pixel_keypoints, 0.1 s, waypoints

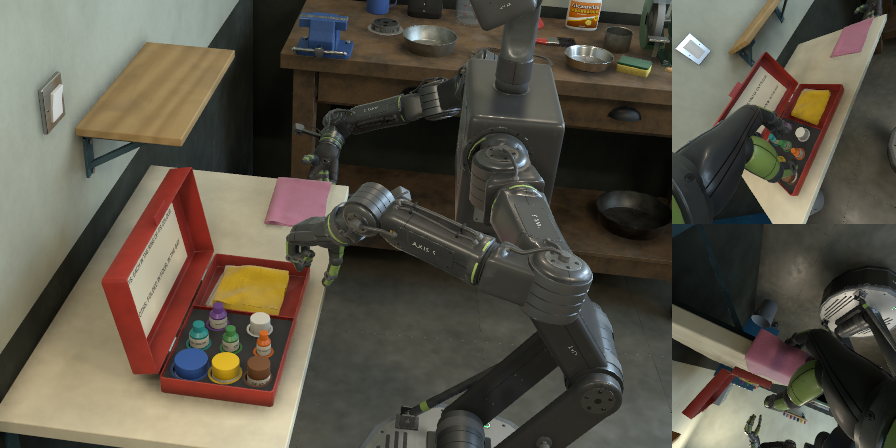R -77 -108 2279, -33 27 -90, -4 95 30, 77, tips 15 1 125, 24 93 126, 6 93 125, -10 40 66, -22 39 60. L -36 79 1581, -12 81 58, 70 48 -53, 40, tips 15 -19 124, 23 -74 125, 6 -75 125, -10 -40 66, -21 -39 60. Base. Camera 1965, 5 -85 -53

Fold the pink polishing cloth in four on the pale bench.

R485416501469406501467458500t500502500i500499500m500498500r500500501l501500500 L486483500489581501467556499t500500500i500501500m500500501r500500500l500500499 B500500500
